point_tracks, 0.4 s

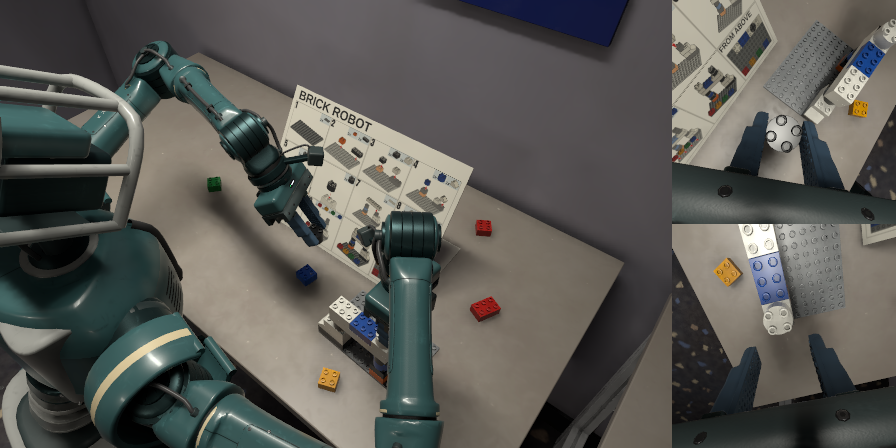R 93 155 762, 2 67 74, 69 -55 48, 46. L -38 13 880, 50 70 51, -31 69 -65, 30. Base. Camera 856, -2 -67 -74
0: (403.2, 279.0, 0.673)
1: (382.5, 339.9, 0.746)
2: (410.0, 311.7, 0.778)
10: (275.3, 179.3, 0.818)
11: (308.5, 240.7, 0.864)
12: (318.2, 220.5, 0.896)
base: (0.000, 0.000, 0.000)

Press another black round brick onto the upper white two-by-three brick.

0: (403.2, 279.0, 0.673)
1: (382.5, 339.9, 0.746)
2: (409.9, 311.7, 0.778)
10: (297.3, 223.5, 0.774)
11: (330.9, 284.9, 0.820)
12: (339.7, 266.6, 0.846)
